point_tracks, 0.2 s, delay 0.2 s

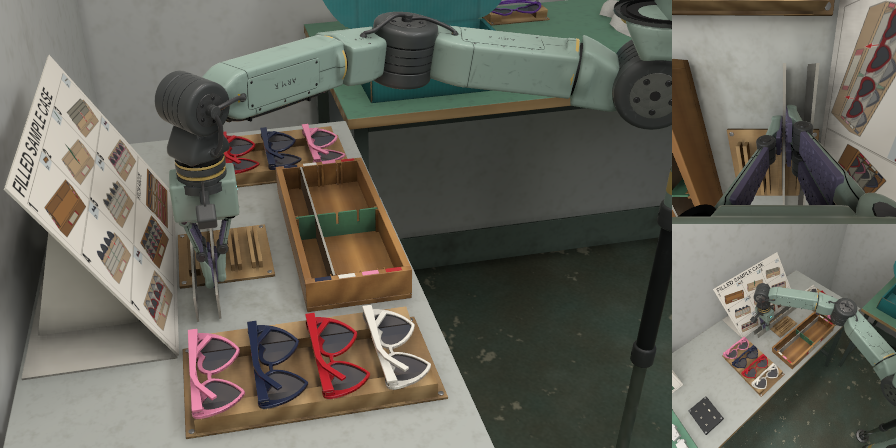R -167 62 1154, 4 85 52, -98 12 -13, 2. Base. Camera 693, -3 -85 -52
0: (203.3, 191.8, 1.091)
1: (221.6, 267.0, 1.155)
2: (205.5, 269.1, 1.152)
base: (0.000, 0.000, 0.000)

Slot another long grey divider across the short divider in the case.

0: (201.8, 180.3, 1.082)
1: (219.5, 256.8, 1.146)
2: (204.8, 258.7, 1.144)
